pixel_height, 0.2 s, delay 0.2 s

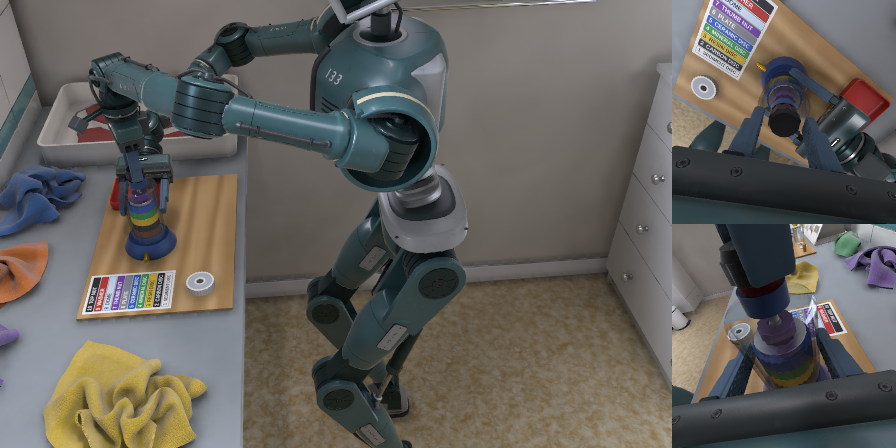R -414 893 1185, 8 35 -93, -100 0 -9, 70. L -415 796 1186, 0 100 0, -44 0 90, 45. Base. Camera 1003, -1 62 78, 100 2 0

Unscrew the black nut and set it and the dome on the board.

R142207110500500500492 L133168206501602499500
